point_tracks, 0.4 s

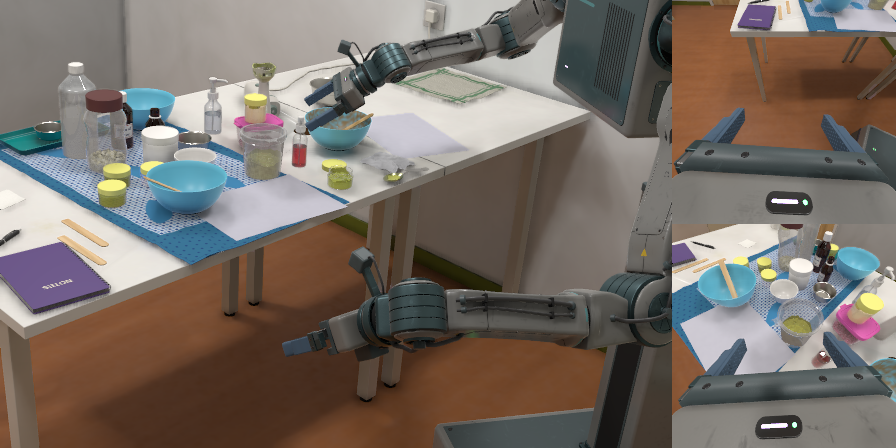R -54 -248 2097, -83 48 28, -5 -56 83, 110. L -18 162 1357, -58 25 78, 76 -20 62, 110. Camera 873, 6 -90 -44
0: (356.0, 83.2, 2.064)
1: (311.2, 125.2, 2.043)
2: (309.8, 97.9, 2.151)
10: (373.8, 321.8, 1.264)
11: (356.3, 323.5, 1.398)
12: (287.1, 348.3, 1.317)

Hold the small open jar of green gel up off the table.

0: (372.3, 104.6, 2.083)
1: (338.5, 156.1, 2.076)
2: (344.6, 134.9, 2.192)
10: (373.8, 321.8, 1.264)
11: (356.2, 323.5, 1.398)
12: (287.0, 348.1, 1.317)
